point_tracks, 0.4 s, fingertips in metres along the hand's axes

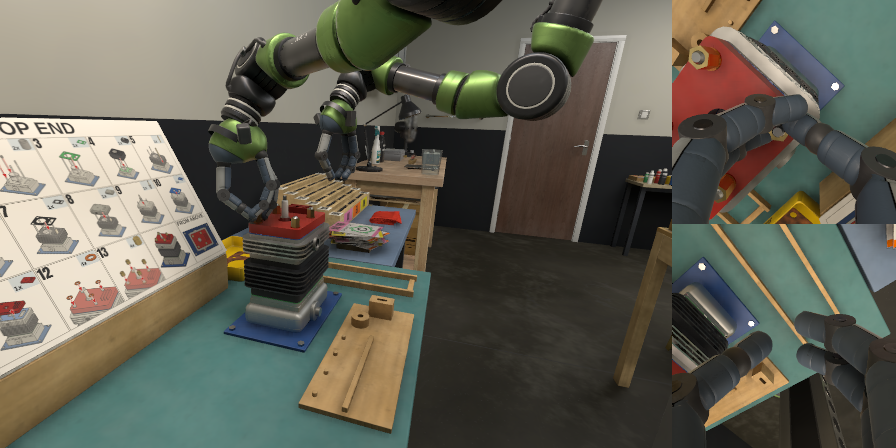R 1 -114 786, -3 96 28, 74 -16 66, 15, tips 0 -16 145, 12 15 147, -12 15 146. L -132 -18 578, 23 97 8, -93 24 -27, 0, tips 0 7 143, 12 5 140, -12 -13 146. Base. Camera 354, 4 -96 -27
0: (337.7, 115.8, 0.753)
1: (329.9, 172.4, 0.775)
2: (341.3, 171.4, 0.798)
3 thumb: (0.000, -0.016, 0.145)
4 index: (0.012, 0.015, 0.147)
5 middle: (-0.012, 0.015, 0.146)
10: (236.6, 139.4, 0.568)
11: (248.8, 213.2, 0.575)
12: (260.9, 210.4, 0.580)
13 thumb: (0.000, 0.007, 0.143)
14 index: (0.012, 0.005, 0.140)
15 middle: (-0.012, -0.013, 0.146)
base: (0.000, 0.000, 0.000)

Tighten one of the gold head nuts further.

0: (337.9, 115.7, 0.753)
1: (330.0, 172.4, 0.775)
2: (341.4, 171.4, 0.798)
3 thumb: (0.000, -0.016, 0.146)
10: (245.0, 136.3, 0.563)
11: (249.2, 211.3, 0.578)
12: (261.2, 210.0, 0.578)
13 thumb: (0.000, -0.025, 0.119)
14 index: (0.012, 0.021, 0.130)
15 middle: (-0.012, 0.021, 0.127)
